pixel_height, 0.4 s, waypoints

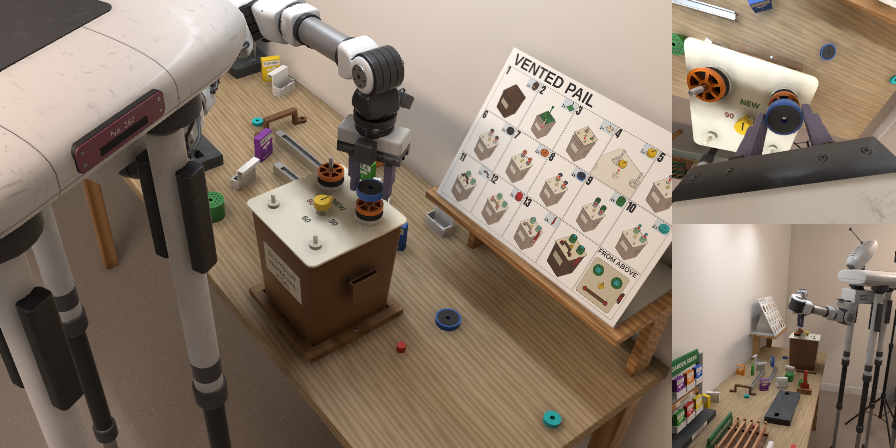R 71 810 1039, 0 100 0, 91 0 -41, 48. Base. Camera 1117, 1 65 76, 100 -1 0

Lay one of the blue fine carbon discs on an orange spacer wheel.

R369196285500500500498 B500500500
